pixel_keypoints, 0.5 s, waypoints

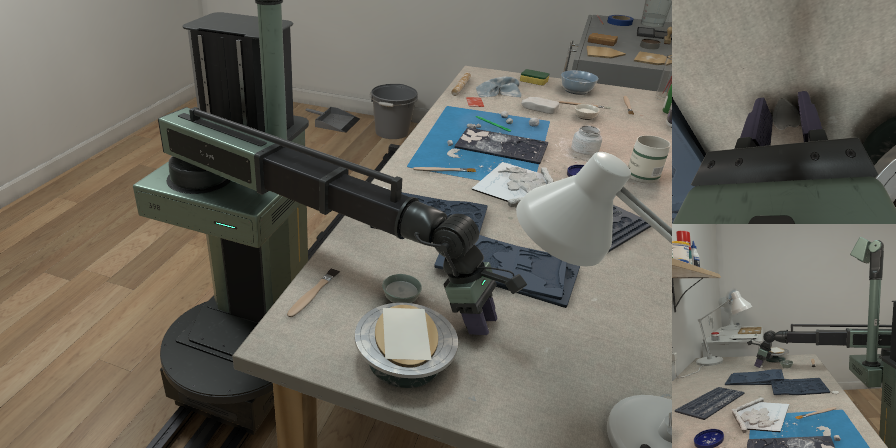R 278 185 1138, 34 89 31, -54 46 -71, 35. Base. Camera 792, 1 -84 -54

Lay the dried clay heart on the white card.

R632514463654589463644611465 B500500500
